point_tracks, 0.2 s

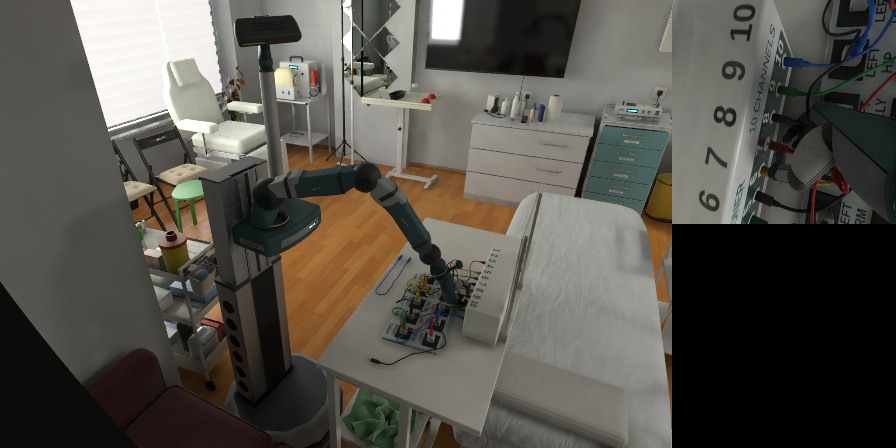R 482 265 1570, 87 24 44, -25 97 -2, 7, tips 17 31 107, 18 63 108, 6 44 76. Base. Camera 1915, -3 -87 -49
0: (442.6, 290.4, 1.518)
1: (468.7, 292.3, 1.570)
2: (466.8, 299.6, 1.570)
3: (0.017, 0.031, 0.107)
4: (0.018, 0.063, 0.108)
5: (0.006, 0.044, 0.076)
base: (0.000, 0.000, 0.000)

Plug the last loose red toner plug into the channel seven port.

0: (442.6, 290.4, 1.520)
1: (468.4, 293.2, 1.572)
2: (467.0, 298.7, 1.572)
3: (0.017, 0.035, 0.107)
4: (0.018, 0.058, 0.108)
5: (0.006, 0.043, 0.075)
